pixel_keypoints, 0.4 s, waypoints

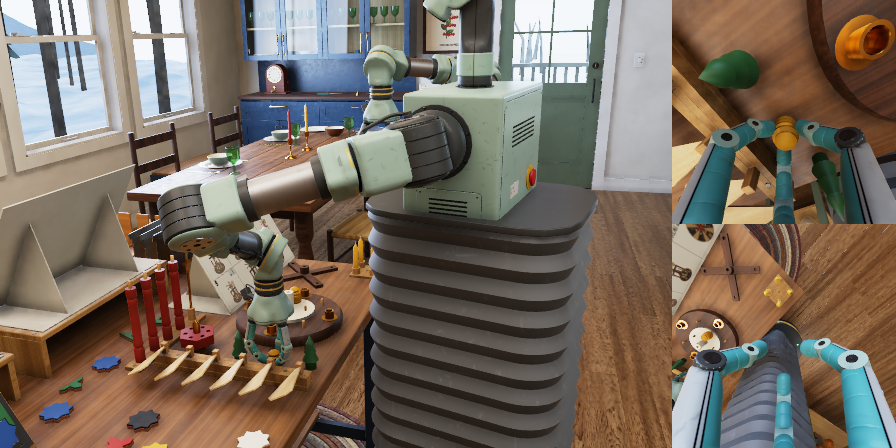R 122 -183 1626, 3 95 30, 100 0 -10, 44, tips 0 -30 146, 26 15 147, -26 15 147. L -131 278 1283, 3 95 30, 33 -30 90, 25, tips 0 23 146, 17 -10 146, -17 -10 146. Base. Camera 672, -3 -95 -30

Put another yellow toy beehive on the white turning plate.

R544329499532397500558397499t500499500i500500499m500500500 L434611498440683493434693503t500490496i487507493m513508493 B500500500
